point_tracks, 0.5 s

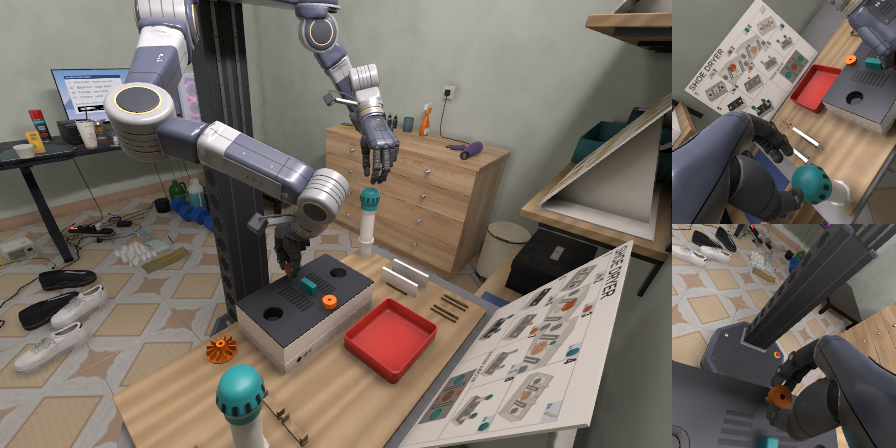R -98 91 685, -4 87 49, -51 -44 74, 19, tips 15 28 124, 24 61 126, 6 63 125, -10 42 57, -22 42 51. L 90 -123 806, -4 88 48, -37 -46 81, 36, tips 15 -21 125, 24 -72 125, 6 -72 126, -10 -41 66, -22 -39 59. Base. Camera 529, 4 -88 -48
0: (287.2, 215.8, 0.626)
1: (292.9, 270.5, 0.670)
2: (285.6, 260.7, 0.699)
3: (0.015, 0.028, 0.124)
4: (0.024, 0.061, 0.126)
5: (0.006, 0.063, 0.125)
6: (-0.010, 0.042, 0.057)
7: (-0.022, 0.042, 0.051)
10: (375.6, 125.0, 0.748)
11: (365.9, 170.3, 0.829)
12: (376.1, 177.8, 0.784)
13: (0.015, -0.021, 0.125)
14: (0.024, -0.072, 0.125)
15: (0.006, -0.072, 0.126)
16: (-0.010, -0.041, 0.066)
17: (-0.022, -0.039, 0.059)
base: (0.000, 0.000, 0.000)

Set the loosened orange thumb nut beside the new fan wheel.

0: (251.5, 226.4, 0.555)
1: (255.8, 285.2, 0.603)
2: (258.3, 277.1, 0.624)
3: (0.016, 0.045, 0.120)
4: (0.022, 0.050, 0.123)
5: (0.006, 0.055, 0.122)
6: (-0.010, 0.042, 0.056)
7: (-0.022, 0.041, 0.051)
10: (375.6, 125.1, 0.748)
11: (365.9, 170.4, 0.828)
12: (376.0, 177.8, 0.784)
13: (0.015, -0.021, 0.124)
14: (0.024, -0.071, 0.125)
15: (0.006, -0.072, 0.125)
17: (-0.021, -0.039, 0.059)
